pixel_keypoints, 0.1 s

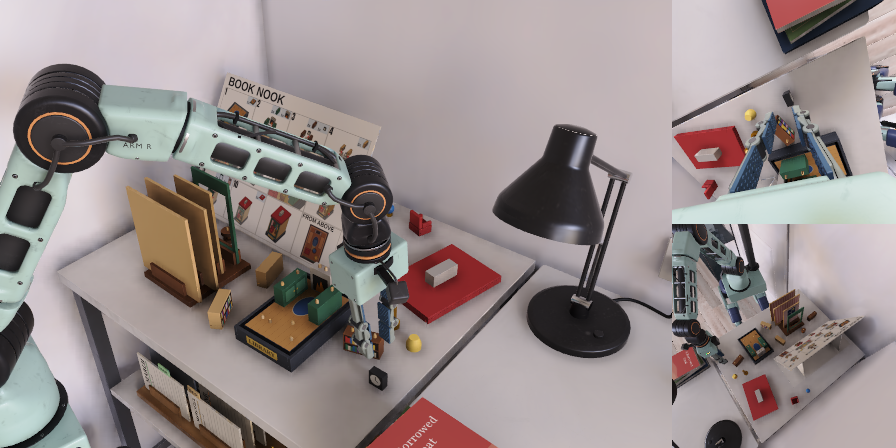R 60 171 1028, 10 76 64, -76 47 -45, 31. Base. Camera 817, -3 -82 -57

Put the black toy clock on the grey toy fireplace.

R540598511551673507530701500
